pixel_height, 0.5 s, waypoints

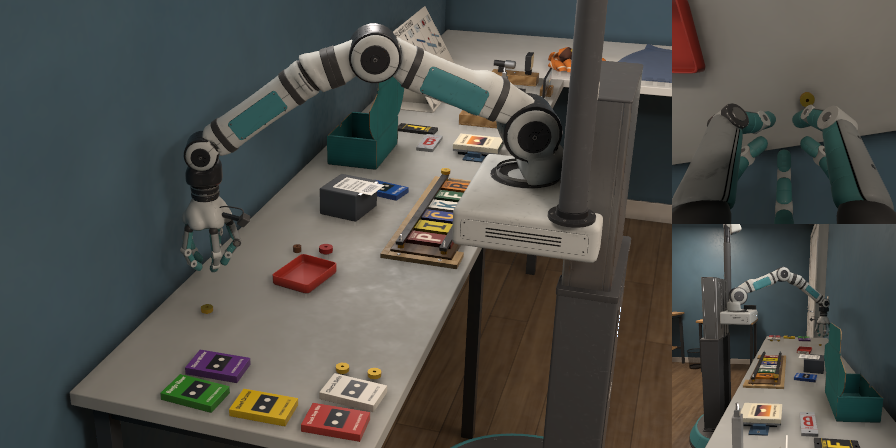R -282 974 1936, 0 100 1, -100 0 -8, 43, tips 0 -30 146, 28 -9 147, 17 24 147, -17 24 147, -28 -9 147. Base. Camera 1078, 0 42 91, 100 1 0

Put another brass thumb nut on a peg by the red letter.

R192278078500474500501t500501500i500500500m500499500r500500500l500501500 B500500500
